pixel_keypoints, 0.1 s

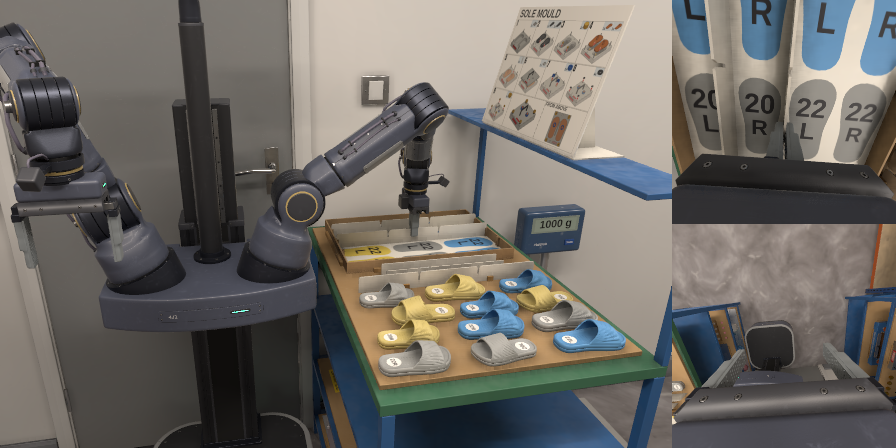R -388 47 808, 0 93 36, -98 7 -17, 110. L 226 22 1581, 1 93 37, 19 36 -91, 2. Base. Camera 642, 0 -93 -36

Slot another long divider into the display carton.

R225430500 L578452500578513497574508503
